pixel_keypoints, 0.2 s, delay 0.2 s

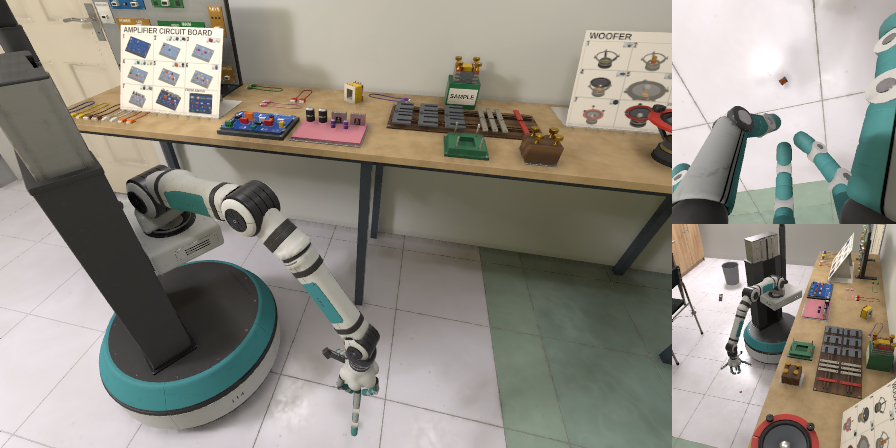R 64 474 955, 0 77 63, 98 -11 13, 23, tips 0 -19 146, 113 -37 129, 11 15 147, -11 16 147, -112 -37 130. Base. Camera 1239, -1 -78 -63

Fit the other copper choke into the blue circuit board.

R523721524515752523526749522t500500500i500500500m500500500r500500500l500500500
